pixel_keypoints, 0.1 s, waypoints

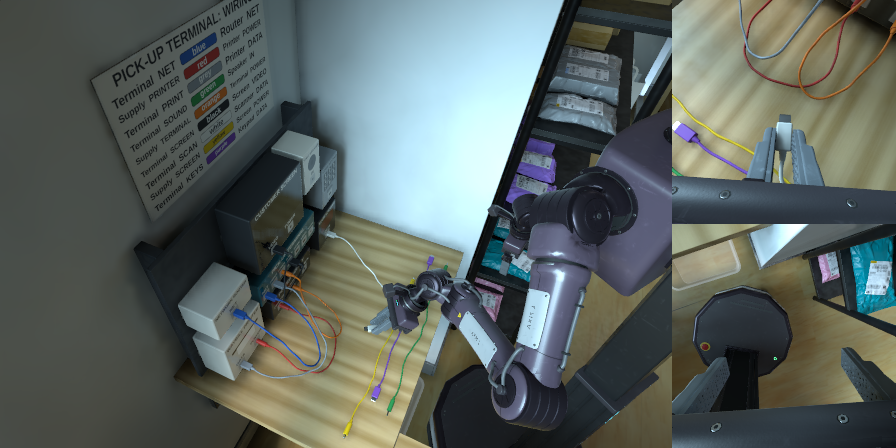R 507 91 1290, 13 60 79, 61 -67 41, 110. L 103 260 1153, -59 59 55, -8 -72 68, 15. Base. Camera 1110, 0 -69 -73

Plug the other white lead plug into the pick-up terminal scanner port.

R683509500 L573602493542622502541632511 B500500500
